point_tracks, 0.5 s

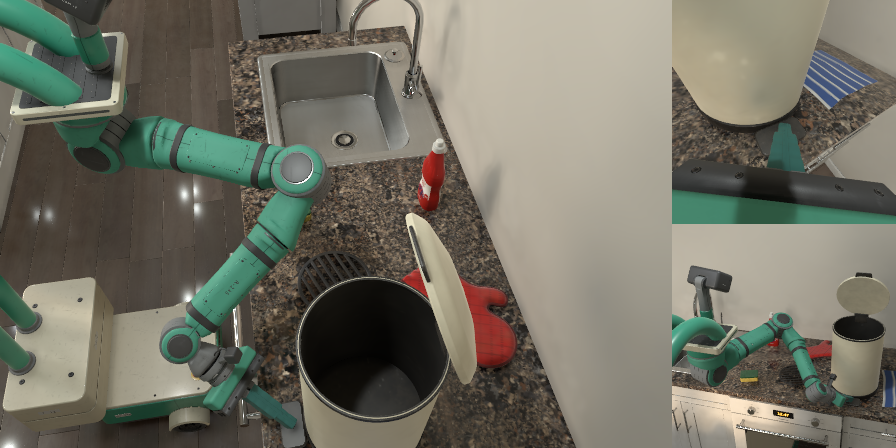R -95 395 1132, 72 65 25, -45 71 -55, 0. Camera 2085, 1 -60 -80
0: (241.6, 385.8, 1.102)
1: (289.8, 415.7, 1.138)
2: (284.8, 424.7, 1.127)

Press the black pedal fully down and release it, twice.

0: (242.8, 384.2, 1.096)
1: (290.6, 414.0, 1.134)
2: (285.7, 423.1, 1.123)
